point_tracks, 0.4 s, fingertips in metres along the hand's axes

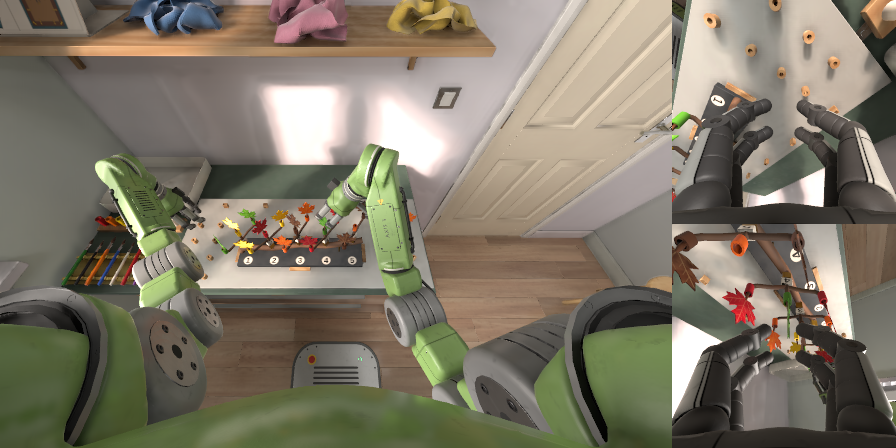R -21 -34 653, -41 30 86, -48 73 -48, 26, tips 18 -21 147, 18 21 146, -18 22 147, -18 -22 146. L -495 -22 786, 17 43 89, -59 -68 44, 27, tips 19 21 147, 18 -22 147, -18 -21 147, -18 21 147. Base. Head 0 57. Camera 1633, 0 -54 -84
0: (346.3, 194.5, 0.550)
1: (331.8, 205.7, 0.664)
2: (323.8, 217.0, 0.642)
3 thumb: (0.018, -0.021, 0.147)
4 index: (0.018, 0.021, 0.146)
5 middle: (-0.018, 0.022, 0.147)
6 ring: (-0.018, -0.022, 0.146)
10: (165.4, 198.7, 0.680)
11: (192.0, 212.2, 0.797)
12: (196.1, 221.2, 0.776)
13 thumb: (0.019, 0.021, 0.147)
14 index: (0.018, -0.022, 0.147)
15 middle: (-0.018, -0.021, 0.147)
16 ring: (-0.018, 0.021, 0.147)
base: (0.000, 0.000, 0.000)
head: (0.000, 0.995)

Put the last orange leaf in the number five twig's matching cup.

0: (383.4, 183.5, 0.540)
1: (362.6, 198.3, 0.654)
2: (356.8, 210.2, 0.631)
10: (165.5, 198.7, 0.679)
11: (192.0, 212.1, 0.796)
12: (196.2, 221.2, 0.776)
16 ring: (-0.018, 0.022, 0.147)
head: (-0.001, 0.996)
